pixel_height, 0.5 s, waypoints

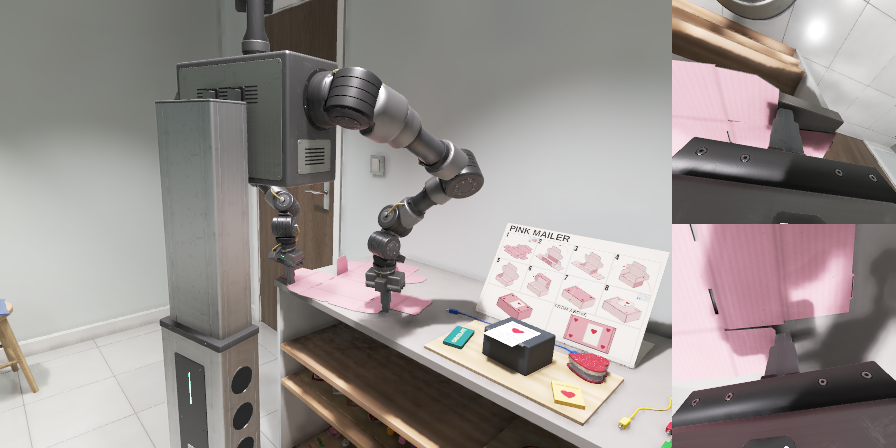R 164 526 1202, 9 99 13, 88 -2 -47, 0. L -150 526 1422, 9 99 13, -75 -2 66, 0. Base. Camera 542, 0 22 98, 100 -2 0

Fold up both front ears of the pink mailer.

R382299041533514517500 L291276031502489471500 B500500500
